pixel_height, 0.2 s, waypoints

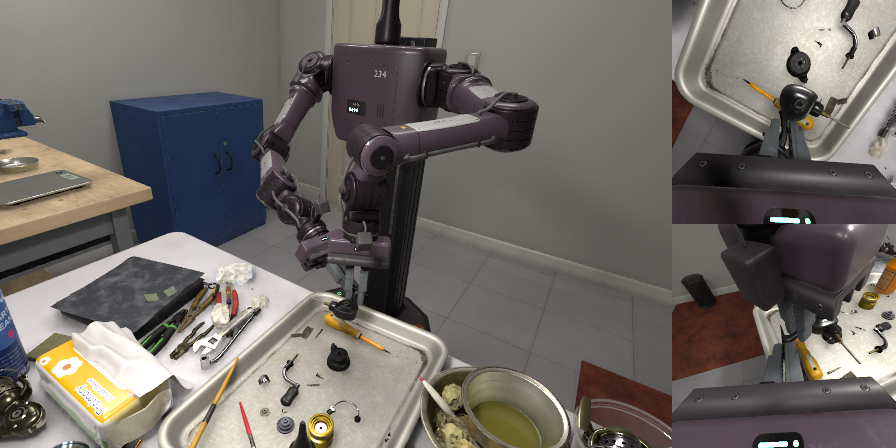R 49 446 649, 58 47 -66, -75 0 -66, 3. L 57 441 606, -2 99 -14, -99 -1 10, 12. Camera 526, 2 43 90, 100 -5 0

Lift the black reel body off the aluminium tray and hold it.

R349284080501500500497 L354296085500500500507
